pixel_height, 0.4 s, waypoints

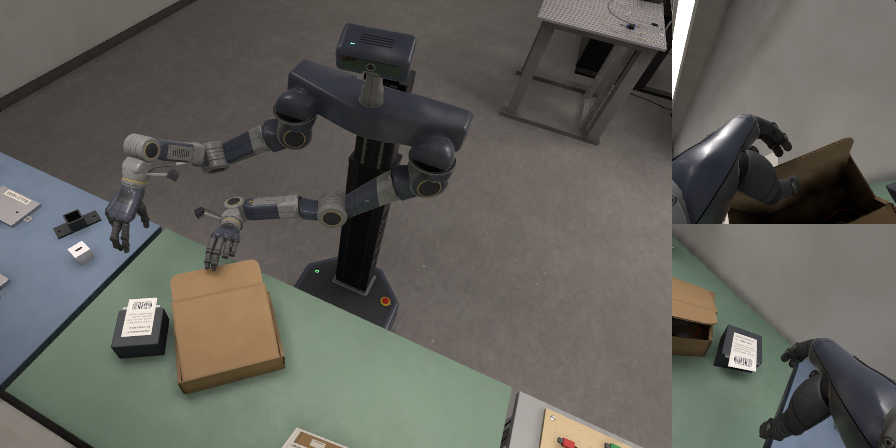R -482 942 728, -5 99 -16, -28 -17 -95, 86, tips 15 -4 124, 24 97 126, 7 97 125, -10 40 66, -22 39 59. L -270 984 663, -13 38 -92, -12 91 39, 33, tips 15 -23 124, 24 -71 125, 6 -72 125, -10 -41 66, -21 -39 59. Base. Camera 1174, 5 76 65, 100 -7 0

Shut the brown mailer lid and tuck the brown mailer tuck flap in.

R134235231500500500499t500499500i500500500m500500500r500500500l500500499 L212274181500500500501t500500500i499499500r500500499l500500499 B500500500
